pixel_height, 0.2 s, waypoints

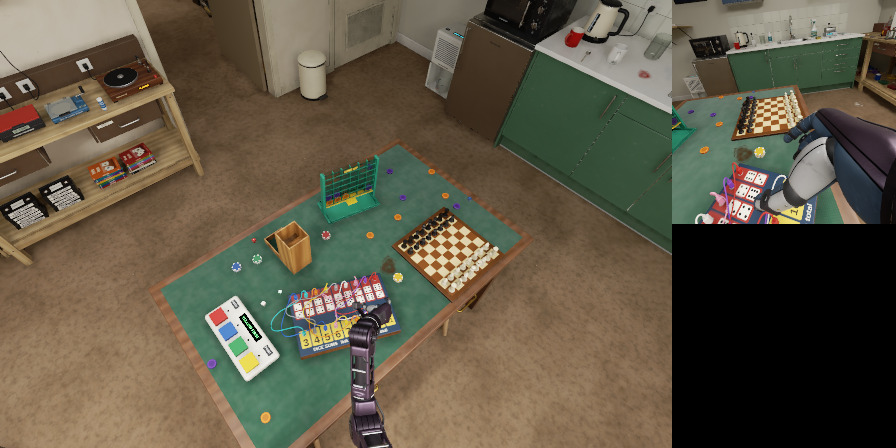R 134 1187 537, -19 69 70, 96 0 26, 45, tips 13 0 105, 13 79 105, 6 37 63, -8 34 56, -18 33 50. Base. Camera 1472, 0 81 59, 100 0 0

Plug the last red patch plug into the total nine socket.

done
